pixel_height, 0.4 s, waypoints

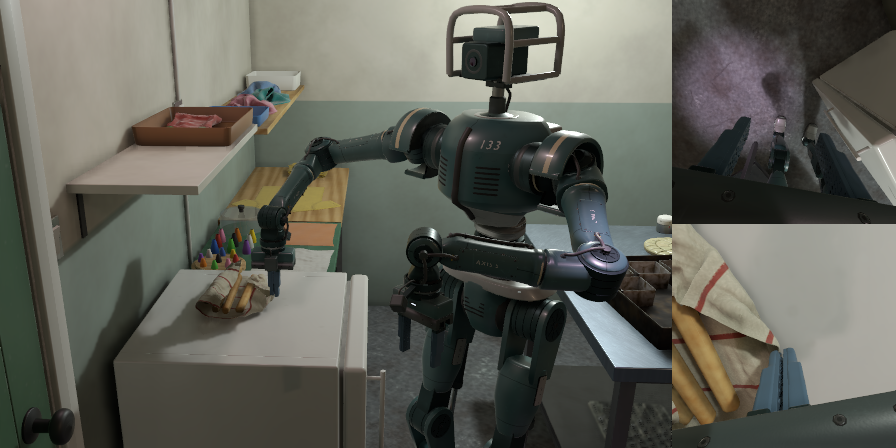R -166 734 1620, 0 100 0, 100 0 -9, 2. L 156 617 1088, 0 100 0, -65 0 76, 67. Base. Camera 773, 0 32 95, 100 0 0

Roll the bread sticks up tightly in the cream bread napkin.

R275294029500500500499 B500500500
